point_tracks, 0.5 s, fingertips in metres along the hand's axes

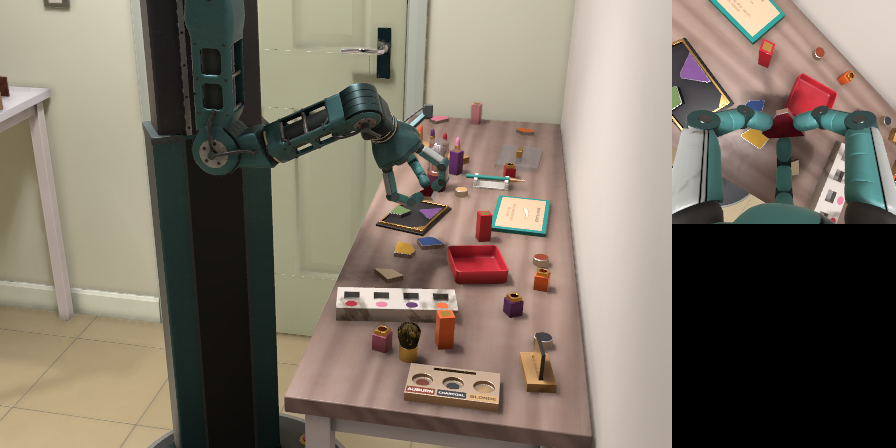R 173 -58 1546, 57 73 37, 1 44 -90, 27, tips 0 -23 136, 18 10 137, -18 11 137. Base. Camera 710, 0 -91 -41
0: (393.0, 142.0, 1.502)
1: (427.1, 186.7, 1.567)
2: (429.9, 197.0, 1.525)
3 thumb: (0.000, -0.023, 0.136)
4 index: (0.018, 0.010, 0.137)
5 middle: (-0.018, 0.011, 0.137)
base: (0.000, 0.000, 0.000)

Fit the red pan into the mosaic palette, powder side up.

0: (406.4, 136.0, 1.616)
1: (414.9, 186.4, 1.688)
2: (423.9, 191.1, 1.662)
3 thumb: (0.000, -0.020, 0.135)
4 index: (0.014, 0.008, 0.134)
5 middle: (-0.013, 0.007, 0.133)
